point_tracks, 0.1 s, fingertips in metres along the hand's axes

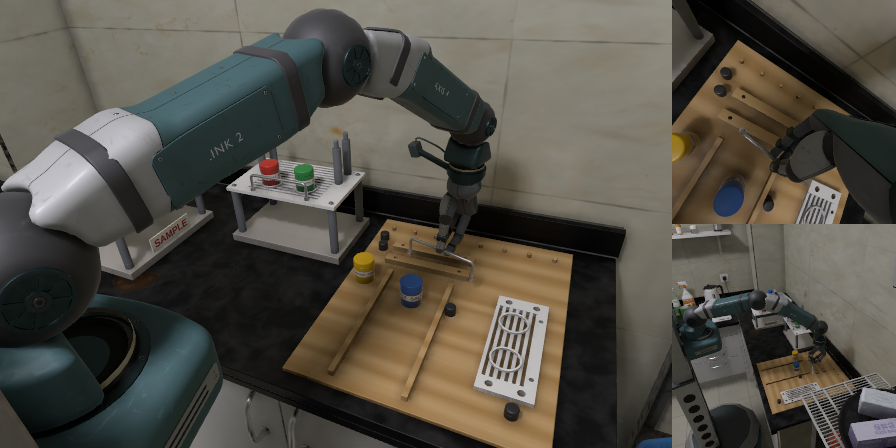R 200 42 880, -34 94 4, 54 16 83, 2, tips 15 38 124, 24 54 125, 7 55 125. Base. Camera 601, -6 -84 -53
0: (464.7, 184.7, 0.876)
1: (440.2, 244.8, 0.871)
2: (444.3, 246.2, 0.889)
3 thumb: (0.015, 0.038, 0.124)
4 index: (0.024, 0.054, 0.125)
5 middle: (0.007, 0.055, 0.125)
base: (0.000, 0.000, 0.000)

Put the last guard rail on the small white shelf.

0: (497.3, 197.8, 0.822)
1: (459.5, 256.1, 0.833)
2: (465.3, 258.4, 0.847)
3 thumb: (0.016, 0.044, 0.122)
4 index: (0.023, 0.050, 0.125)
5 middle: (0.006, 0.053, 0.124)
